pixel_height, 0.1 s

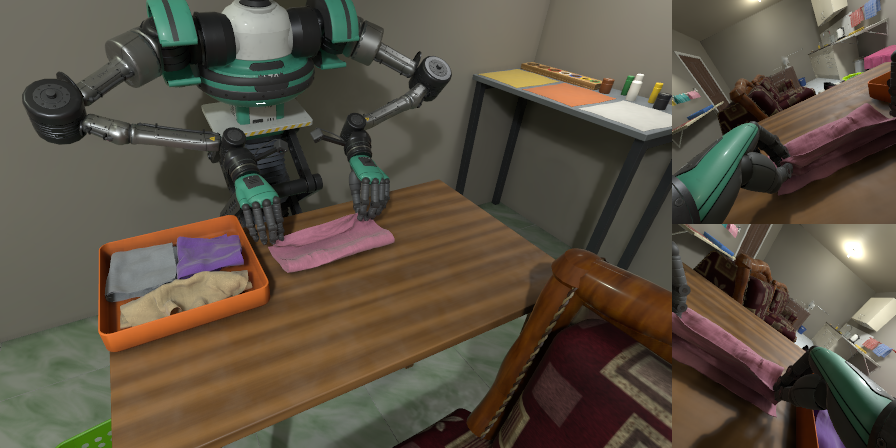R -121 498 685, 23 92 -31, 43 -38 -82, 0, tips 14 41 126, 22 49 125, 4 50 126, -13 47 122, -27 49 110. L 58 501 772, -8 89 -44, -43 37 83, 0, tips 16 -44 122, 21 -57 125, 4 -57 125, -13 -53 122, -28 -55 109. Base. Camera 541, 0 56 83, 100 -1 0

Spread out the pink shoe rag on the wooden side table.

R275237035497503506500t503518494i498491497m500495497r500501500l500500500 L359216032t500495498i500506498m500501500r500500500l500500500 B500500500
